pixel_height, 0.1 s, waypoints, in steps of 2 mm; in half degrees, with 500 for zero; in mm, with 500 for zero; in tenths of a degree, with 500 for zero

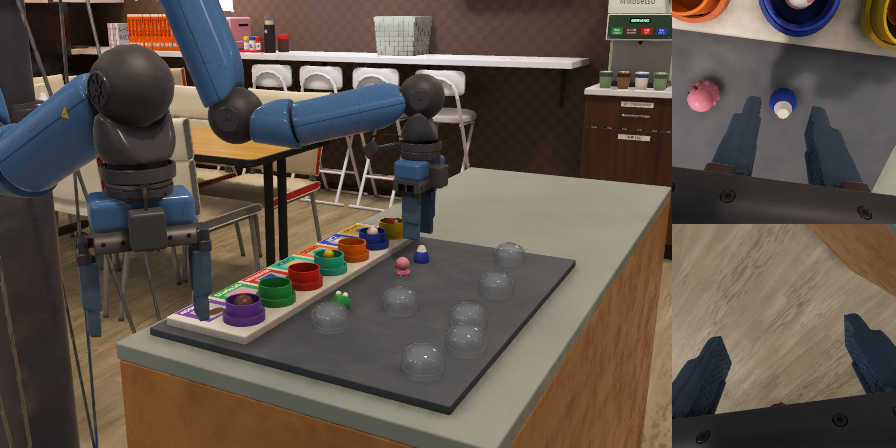R -188 287 701, 0 100 0, 93 0 38, 94. L 138 357 1241, 0 100 0, 55 0 83, 38. Base. Camera 1226, 0 27 96, 100 1 0

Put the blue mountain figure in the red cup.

R147311470500499499500 L423231432499501500500 B499501500
